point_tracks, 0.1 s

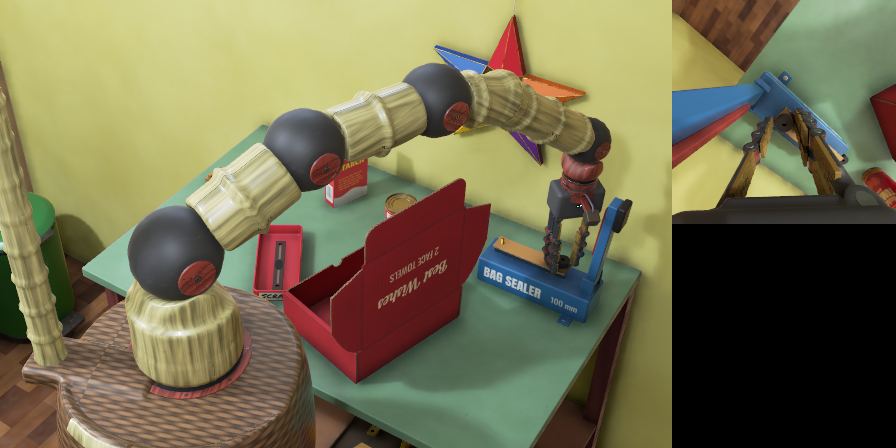R 440 64 1962, 0 76 65, -98 12 -15, 35. Base. Camera 1425, -1 -77 -64
0: (572.2, 208.4, 1.885)
1: (576.2, 254.5, 1.966)
2: (549.0, 258.1, 1.958)
base: (0.000, 0.000, 0.000)

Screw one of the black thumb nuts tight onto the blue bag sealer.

0: (572.3, 208.4, 1.885)
1: (572.3, 255.1, 1.965)
2: (552.9, 257.6, 1.959)
